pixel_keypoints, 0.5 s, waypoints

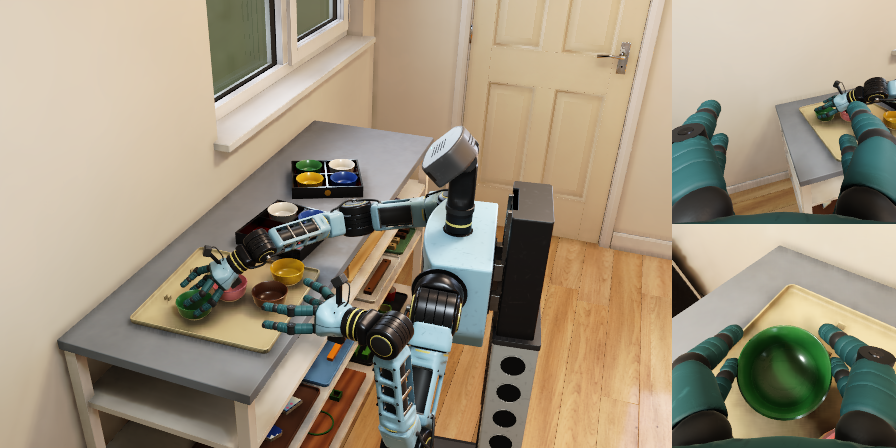R -371 185 1802, -81 58 7, -27 -47 84, 69, tips 18 -46 132, 19 40 133, -19 54 131, -19 -53 131. L -89 153 1356, -84 -20 50, 54 -28 79, 112, tips 19 66 131, 19 -66 131, -19 -66 131, -19 66 131. Base. Camera 1928, 0 -87 -49

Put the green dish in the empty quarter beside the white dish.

R393565500358622496354588503t500495499i500511498m500494499r500505499 L505641500473598500432636500 B500500500
